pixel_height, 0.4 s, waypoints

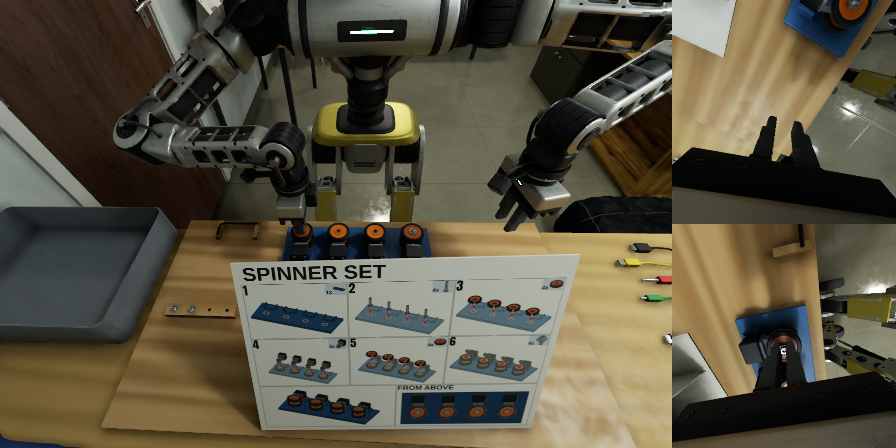R -99 514 405, 0 100 0, 2 0 100, 8. L 311 473 374, -1 100 1, -19 -1 98, 22. Base. Camera 593, -3 78 62, 100 4 0

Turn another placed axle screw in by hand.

R300225079500484500511 L506219121500500500500 B500500500
